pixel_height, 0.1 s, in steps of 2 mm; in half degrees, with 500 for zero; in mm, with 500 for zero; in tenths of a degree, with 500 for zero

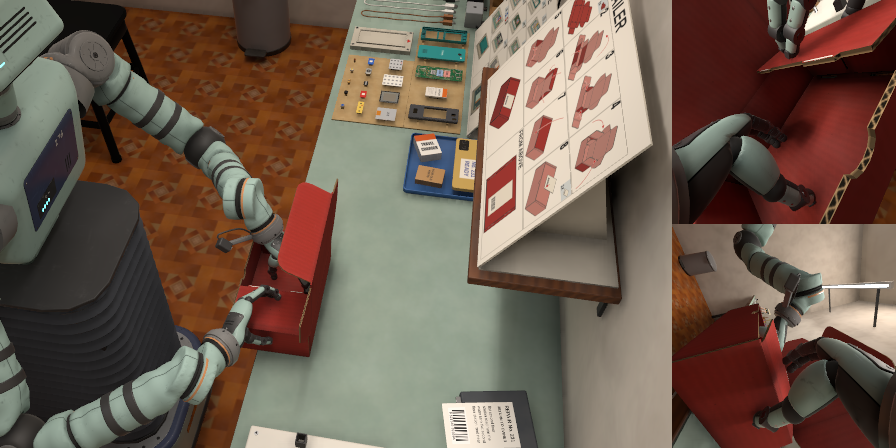R -123 1059 675, 61 69 37, 10 -54 83, 65, tips 13 1 105, 17 81 105, 3 77 105. L -92 1121 793, 1 100 -4, -87 3 49, 67, tips 13 1 104, 17 -78 106, 3 -79 105. Base. Camera 1935, 0 76 64, 100 1 0

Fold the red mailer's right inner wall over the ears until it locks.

R270319434485496510493t500505500i501494501m500498500 L291284405499500499498t504498501i500500500m500500500 B500500500
